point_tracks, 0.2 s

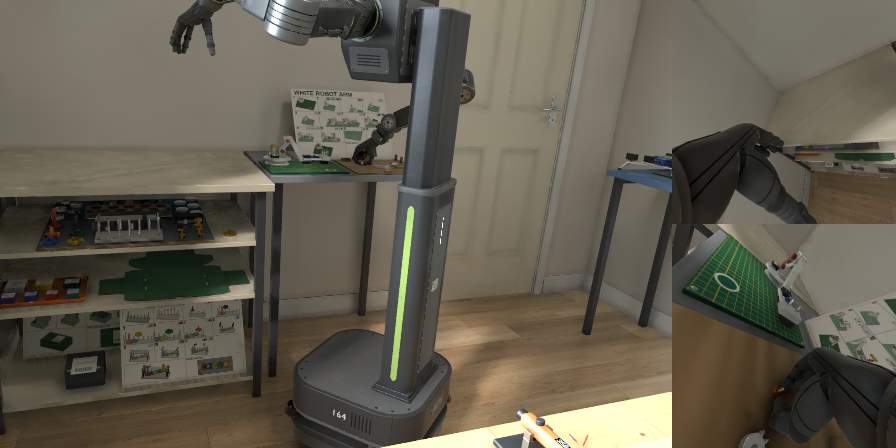R 101 -226 2152, -7 92 38, -96 -17 22, 1, tips 14 28 90, 16 47 91, 5 36 56, -8 34 51, -18 33 45. L -343 -428 1369, -6 96 29, 86 20 -46, 81, tips 13 10 103, 18 -89 104, 3 -90 105, -11 -90 102, -24 -88 86. Base. Camera 1205, 6 -96 -29
0: (363.8, 134.4, 2.107)
1: (363.6, 165.2, 2.150)
2: (358.3, 164.5, 2.155)
3: (0.014, 0.028, 0.090)
4: (0.016, 0.047, 0.091)
5: (0.005, 0.036, 0.056)
6: (-0.008, 0.034, 0.051)
7: (-0.018, 0.033, 0.045)
10: (195.5, -2.7, 1.334)
11: (211.5, 50.6, 1.345)
12: (181.0, 48.5, 1.392)
13: (0.013, 0.010, 0.103)
14: (0.018, -0.089, 0.104)
15: (0.003, -0.090, 0.105)
16: (-0.011, -0.090, 0.102)
17: (-0.024, -0.088, 0.086)
base: (0.000, 0.000, 0.000)

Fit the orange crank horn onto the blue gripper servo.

0: (363.8, 133.6, 2.106)
1: (363.5, 164.4, 2.149)
2: (358.4, 163.7, 2.154)
3: (0.015, 0.030, 0.090)
4: (0.016, 0.045, 0.091)
5: (0.005, 0.036, 0.057)
6: (-0.008, 0.033, 0.051)
10: (195.3, -2.6, 1.334)
11: (211.4, 50.6, 1.346)
12: (180.9, 48.5, 1.392)
